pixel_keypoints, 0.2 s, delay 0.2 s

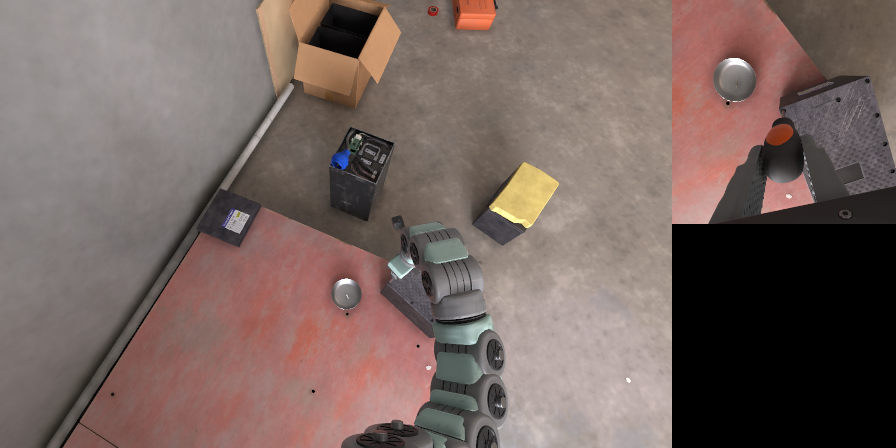R 181 123 911, 0 36 93, 77 -59 23, 34. Base. Head -26 69. Camera 1287, 0 -36 -93

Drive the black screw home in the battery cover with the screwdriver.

R573550504556564512572569495 B500500500
